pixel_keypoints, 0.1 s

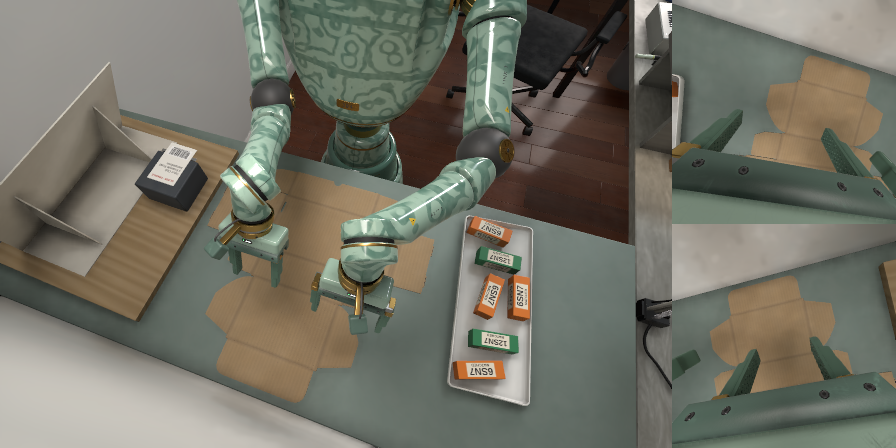R -153 94 685, -11 75 65, -94 -28 17, 70. L 20 164 648, -12 66 74, -95 -30 11, 110. Base. Camera 820, -4 -43 -90

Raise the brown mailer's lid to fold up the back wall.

R420510532443588528402566528 L521584535
